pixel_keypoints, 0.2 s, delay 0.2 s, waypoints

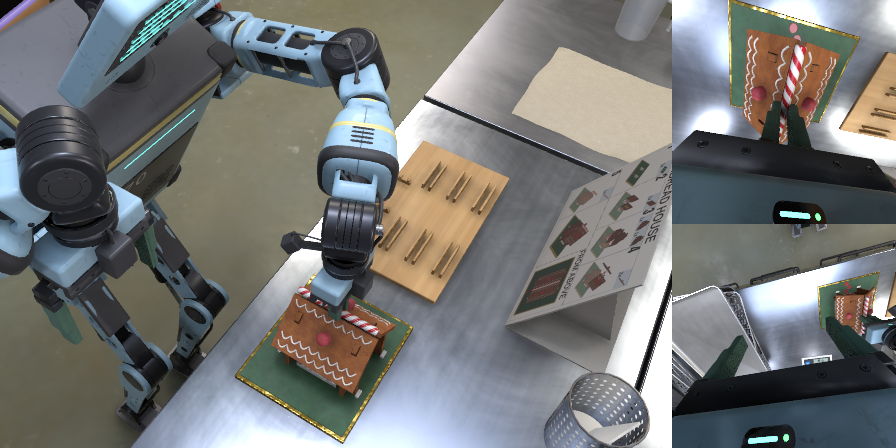R -251 77 721, -6 64 77, 51 -64 57, 110. L 4 136 1043, -7 64 76, 52 -63 58, 11. Base. Camera 1045, 7 -64 -77

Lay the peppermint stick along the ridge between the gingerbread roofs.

R250498499231665499314543499 L507562503505618502497635505 B500500500
